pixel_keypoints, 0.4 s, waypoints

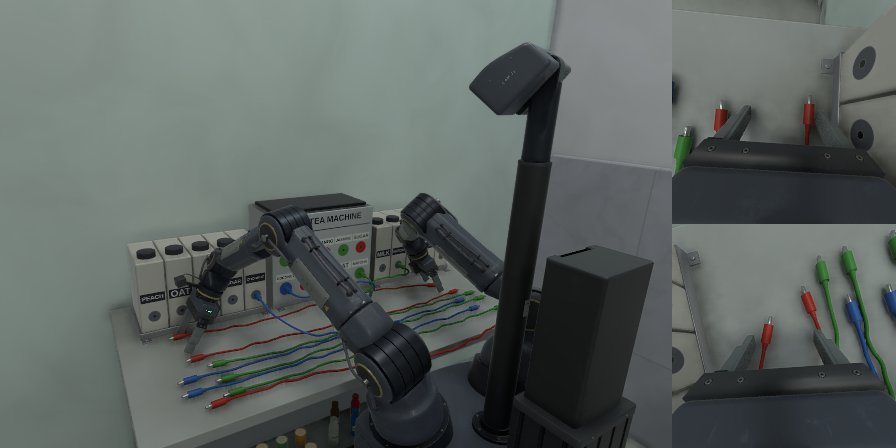R 337 206 1510, 45 80 40, 33 27 -90, 84. L -397 303 1139, -45 89 -1, -51 -25 83, 93. Base. Camera 632, 3 -96 -27

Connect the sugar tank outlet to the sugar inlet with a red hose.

R583552504588583504604600504 L370611500345656500353687500 B500500500
